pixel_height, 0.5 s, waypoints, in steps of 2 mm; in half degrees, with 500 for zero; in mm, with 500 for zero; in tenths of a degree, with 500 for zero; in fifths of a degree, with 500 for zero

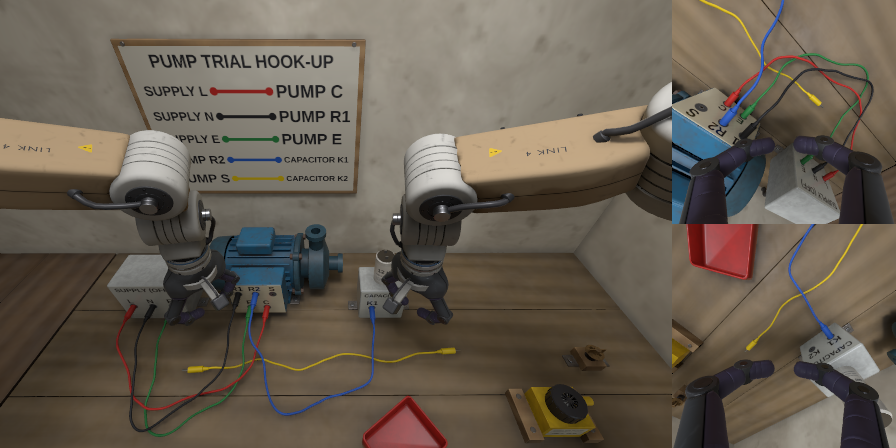R 141 471 317, 10 99 11, -73 0 68, 19, tips 0 -18 130, 0 18 131. L -228 472 318, -10 99 10, -68 0 -73, 19, tips 0 18 130, 0 -17 131. Base. Head 0 40. Camera 1392, 0 65 76, 100 0 0

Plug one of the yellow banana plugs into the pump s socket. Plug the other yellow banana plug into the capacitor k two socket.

R414308460500500500501t500500500i500500500 L211308460500500501501t500500500i500500500 B490454501
